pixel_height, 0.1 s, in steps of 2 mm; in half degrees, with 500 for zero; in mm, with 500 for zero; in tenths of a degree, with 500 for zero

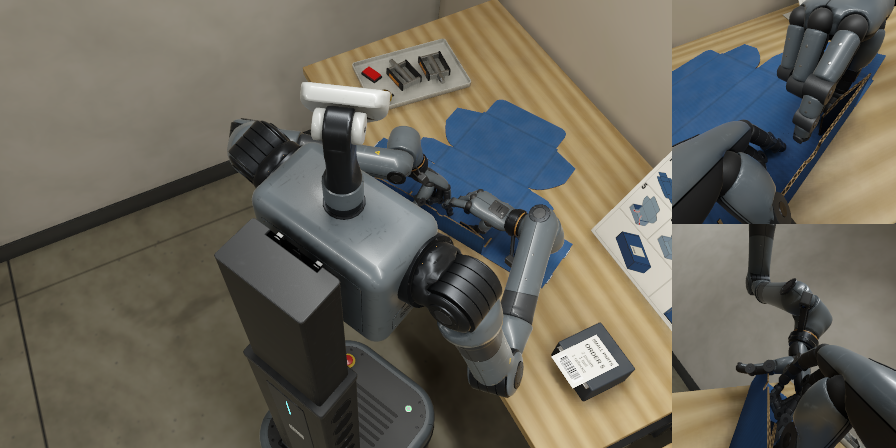R 238 1342 877, -48 79 39, -62 -61 49, 46, tips 17 4 122, 27 89 124, 6 44 75, -13 40 67. L 171 1388 918, -15 90 -42, -86 -32 -39, 80, tips 16 22 117, 29 -106 124, 6 -44 75, -13 -40 66. Base. Camera 2219, -4 84 54, 100 5 0

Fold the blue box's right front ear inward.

R469211443500501501499t500500500i500499500m500500499r500500500 L426215408499500502485t498495502i500499500m500499499r500500500 B500500500
